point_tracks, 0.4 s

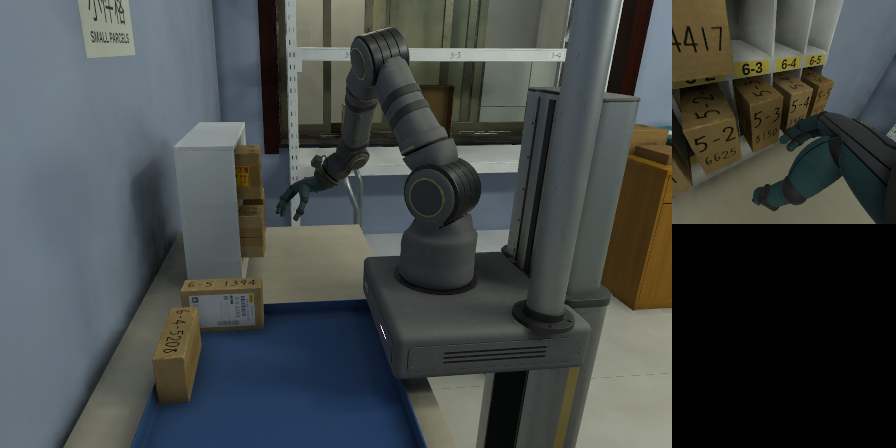R -117 -26 1191, -44 89 -11, -62 -21 75, 58, tips 13 4 105, 18 75 105, 3 75 105. Base. Camera 527, 1 -94 -34
0: (309.1, 169.6, 1.204)
1: (296.5, 215.7, 1.161)
2: (279.0, 209.5, 1.220)
3: (0.013, 0.004, 0.105)
4: (0.018, 0.075, 0.105)
5: (0.003, 0.075, 0.105)
base: (0.000, 0.000, 0.000)

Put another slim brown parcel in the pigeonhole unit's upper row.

0: (309.7, 177.0, 1.111)
1: (308.2, 226.9, 1.057)
2: (280.0, 223.4, 1.098)
3: (0.013, 0.004, 0.104)
